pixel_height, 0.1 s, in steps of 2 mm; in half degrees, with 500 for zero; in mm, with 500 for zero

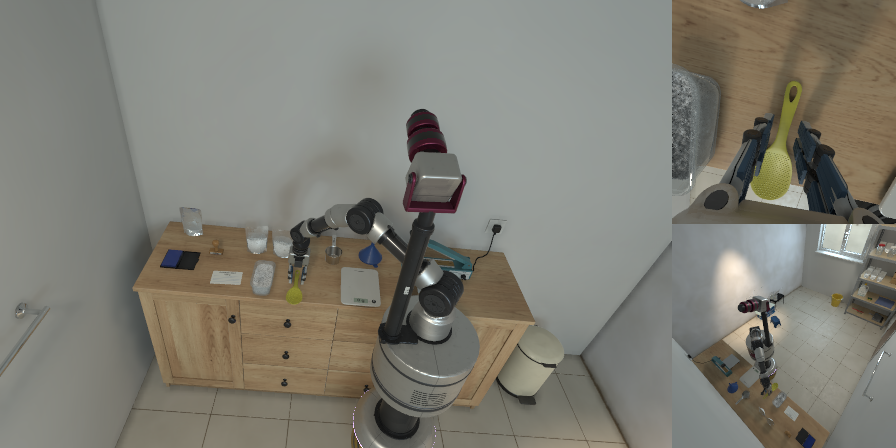R -35 1266 1242, -4 100 3, 100 4 -1, 37. Camera 1304, 7 61 79, 99 -11 0

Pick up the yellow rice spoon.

R295278012497500496495
